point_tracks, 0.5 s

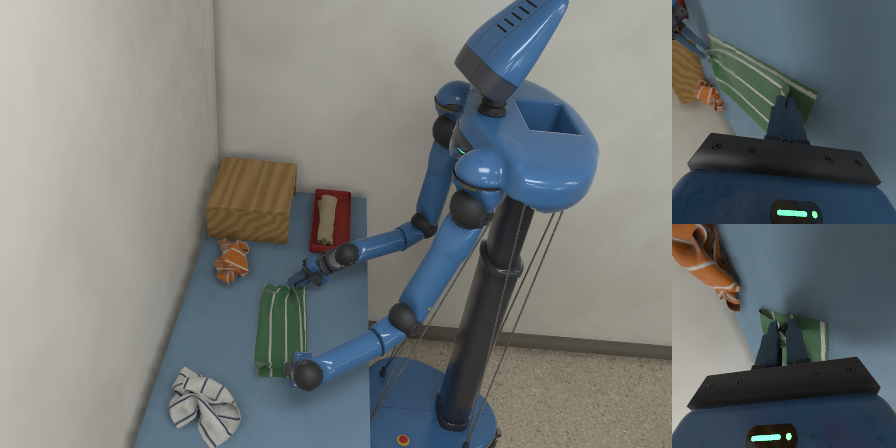R -146 200 2046, -82 45 35, 58 67 48, 13. L -115 415 1763, -19 11 98, -8 99 -13, 2. Base. Camera 2245, 9 -80 -59
0: (320.7, 266.8, 2.003)
1: (289.2, 279.0, 2.038)
2: (295.1, 284.9, 2.054)
10: (301.3, 369.7, 1.645)
11: (295.5, 368.5, 1.761)
12: (296.2, 360.7, 1.764)
base: (0.000, 0.000, 0.000)

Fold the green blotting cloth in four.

0: (321.7, 266.3, 2.002)
1: (290.5, 278.9, 2.038)
2: (295.7, 284.1, 2.051)
10: (301.4, 369.6, 1.645)
11: (295.6, 368.3, 1.761)
12: (296.2, 360.8, 1.764)
base: (0.000, 0.000, 0.001)
